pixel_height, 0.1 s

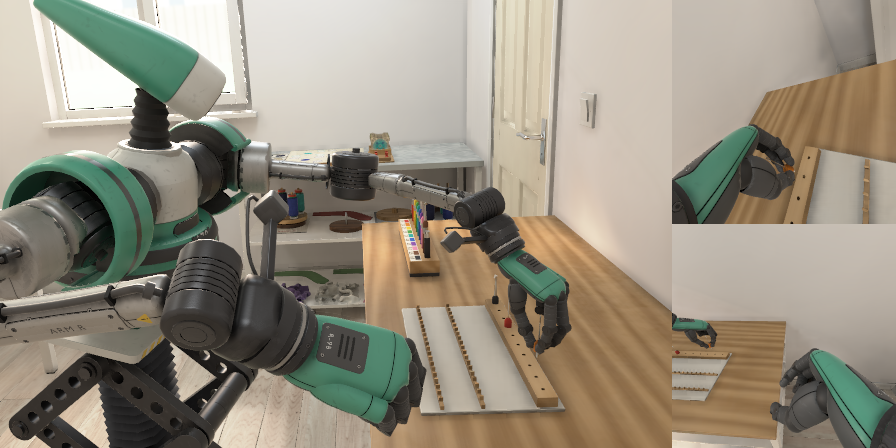R 28 312 500, 16 80 58, 96 1 -27, 13, tips 15 27 124, 15 67 126, 6 44 74, -10 41 66, -21 39 60. L 283 440 820, 4 100 -3, -69 5 73, 3, tips 15 -38 124, 24 -57 125, 6 -56 125, -9 -40 59, -21 -40 53. Base. Camera 522, -1 28 96, 100 5 0

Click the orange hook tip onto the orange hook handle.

R382389210500500500501t500500500i499500500m500500500r500500500l500500500 L534310127500499500497t502483494i498509496m500507497r500500499l500499499 B500500500
